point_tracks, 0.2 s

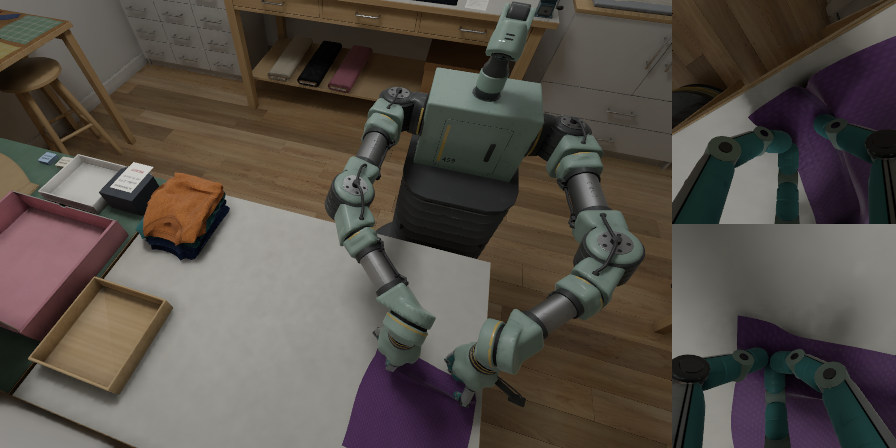R 138 314 822, 2 59 81, 67 59 -45, 12, tips 0 -24 143, 5 -8 144, -5 -7 143. L 284 350 793, -2 59 81, -30 77 -57, 17, tips 0 38 148, 6 1 141, -4 2 140. Base. Camera 863, 0 -59 -81
0: (399.6, 339.3, 0.725)
1: (388.1, 350.4, 0.829)
2: (398.1, 360.6, 0.815)
3: (0.000, -0.024, 0.143)
4: (0.005, -0.008, 0.144)
5: (-0.005, -0.007, 0.143)
10: (477.4, 362.2, 0.696)
11: (458.3, 384.3, 0.782)
12: (459.8, 368.0, 0.803)
13: (0.000, 0.038, 0.148)
14: (0.006, 0.001, 0.141)
15: (-0.004, 0.002, 0.140)
base: (0.000, 0.000, 0.000)

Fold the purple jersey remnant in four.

0: (399.5, 339.8, 0.725)
1: (387.3, 349.8, 0.831)
2: (399.6, 362.3, 0.813)
3: (0.000, -0.023, 0.147)
4: (0.015, 0.008, 0.147)
5: (-0.015, 0.008, 0.146)
10: (476.8, 362.8, 0.696)
11: (456.7, 389.2, 0.778)
12: (459.2, 363.4, 0.810)
13: (0.000, 0.012, 0.137)
14: (-0.029, 0.017, 0.118)
15: (0.030, 0.017, 0.118)
